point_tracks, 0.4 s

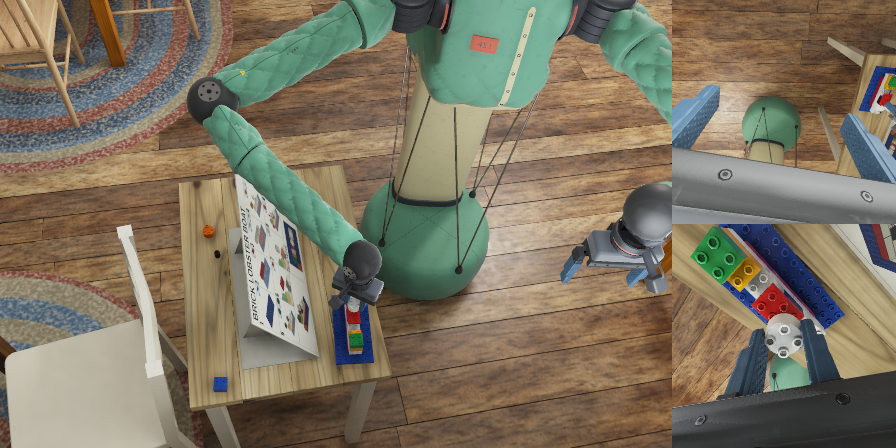R 46 194 1490, -4 55 84, -90 -39 21, 30. L 474 96 1091, -4 55 84, -100 -5 -2, 110. Base. Camera 1467, 5 -55 -84
0: (357.3, 278.9, 1.389)
1: (363.0, 306.1, 1.484)
2: (344.4, 297.6, 1.495)
10: (627.9, 241.4, 0.991)
11: (562.4, 274.5, 1.090)
12: (633.7, 277.8, 1.093)
base: (0.000, 0.000, 0.000)

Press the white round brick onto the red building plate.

0: (357.0, 280.2, 1.393)
1: (360.7, 306.4, 1.489)
2: (345.9, 299.5, 1.497)
10: (628.0, 241.8, 0.991)
11: (562.4, 274.9, 1.090)
12: (633.8, 278.2, 1.093)
